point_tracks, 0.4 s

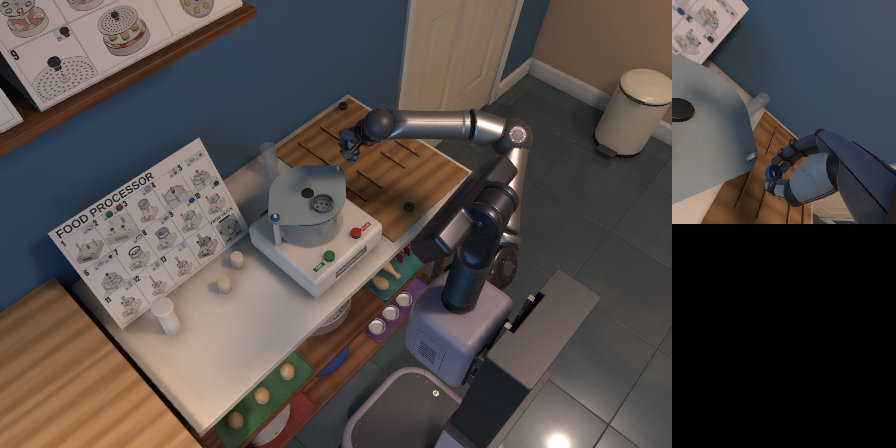R 35 -172 1406, 0 61 79, -52 -67 53, 14, tips 13 26 105, 20 52 106, 6 53 105, -8 36 47. Base. Camera 1257, 0 -61 -80
0: (349.7, 119.3, 1.311)
1: (352.5, 159.5, 1.397)
2: (345.3, 151.2, 1.415)
3: (0.013, 0.026, 0.105)
4: (0.020, 0.052, 0.106)
5: (0.006, 0.053, 0.105)
6: (-0.008, 0.036, 0.047)
base: (0.000, 0.000, 0.000)

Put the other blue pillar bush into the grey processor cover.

0: (337.2, 122.9, 1.316)
1: (339.0, 160.9, 1.406)
2: (334.9, 156.1, 1.416)
3: (0.014, 0.040, 0.100)
4: (0.018, 0.043, 0.103)
5: (0.005, 0.047, 0.102)
